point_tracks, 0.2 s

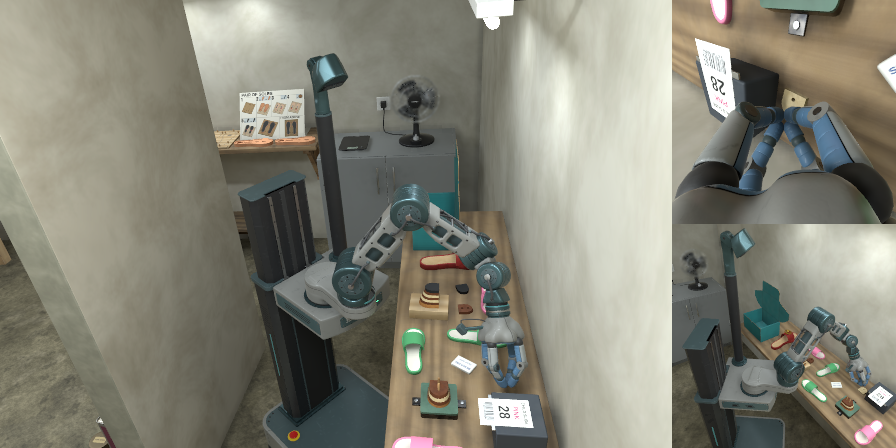R 427 391 1270, 10 99 -7, 74 -2 67, 7, tips 0 -13 158, 13 0 158, 0 13 158, -13 0 158. Base. Camera 1073, -11 -86 -50
0: (499.3, 330.4, 1.278)
1: (502.3, 379.8, 1.261)
2: (507.7, 377.3, 1.279)
3: (0.000, -0.013, 0.158)
4: (0.013, 0.000, 0.158)
5: (0.000, 0.013, 0.158)
6: (-0.013, 0.000, 0.158)
base: (0.000, 0.000, 0.000)

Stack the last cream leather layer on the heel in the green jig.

0: (500.0, 341.4, 1.278)
1: (503.2, 390.9, 1.261)
2: (508.4, 388.3, 1.278)
3: (0.000, -0.012, 0.158)
5: (0.000, 0.012, 0.158)
6: (-0.013, 0.000, 0.157)
